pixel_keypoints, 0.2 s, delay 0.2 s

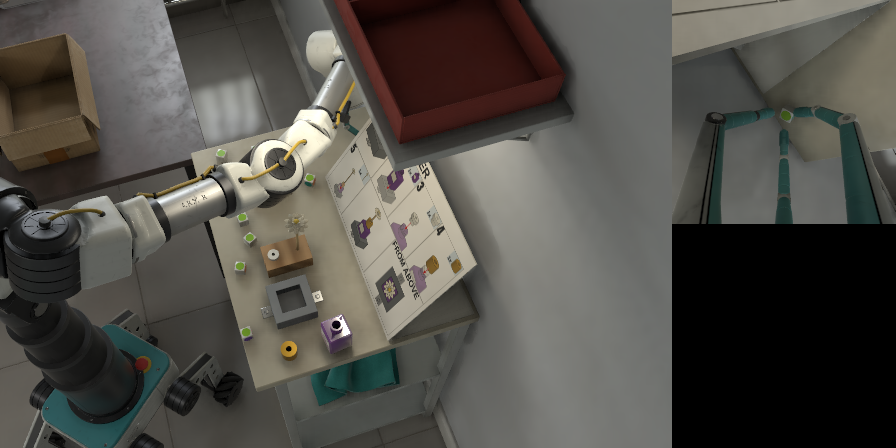R 109 -216 1665, 42 47 78, -62 -47 63, 34, tips 0 -23 200, 20 11 200, -20 12 200. Camera 1389, -1 -49 -87

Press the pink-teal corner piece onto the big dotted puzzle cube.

R525322507553375505538359508i500500500m500500500
